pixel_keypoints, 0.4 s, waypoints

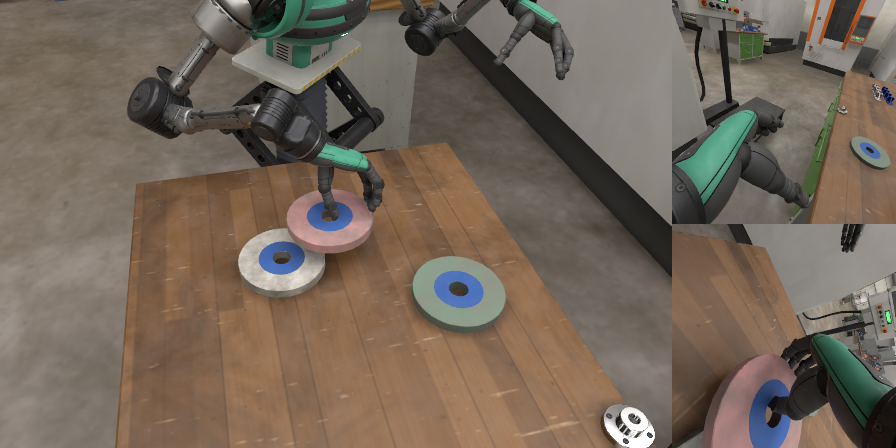R 28 -30 934, 19 90 40, 89 -33 32, 50, tips 14 14 124, 22 79 125, 5 78 125, -12 73 122, -28 74 109. L 377 -311 1032, -34 94 -5, -85 -28 44, 96, tips 15 12 123, 21 -106 124, 4 -106 125, -13 -107 122, -28 -104 102. Camera 678, 0 -74 -67

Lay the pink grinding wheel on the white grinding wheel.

R467408462458513467491506453t502537490i499478495m500487498r500500500l500500500 L710177500
